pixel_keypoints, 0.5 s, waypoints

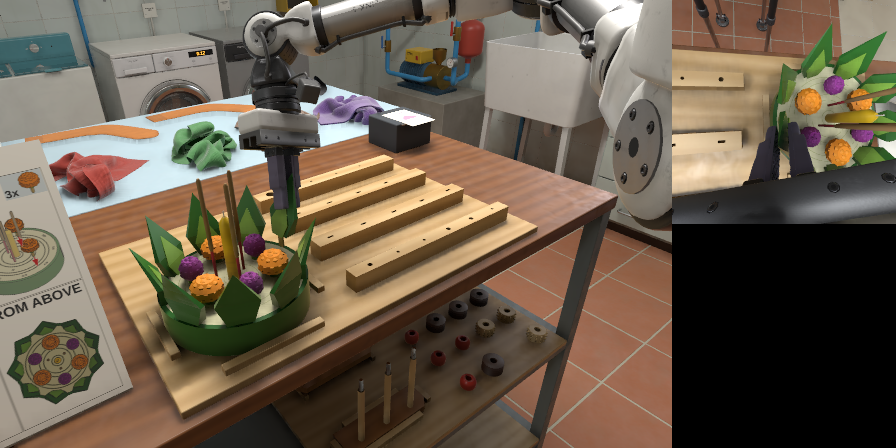R -69 -33 664, 9 100 3, -67 8 -74, 11. Base. Camera 1273, -3 -87 -50

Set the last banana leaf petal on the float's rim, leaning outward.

R443359516456483510446484522 B500500500
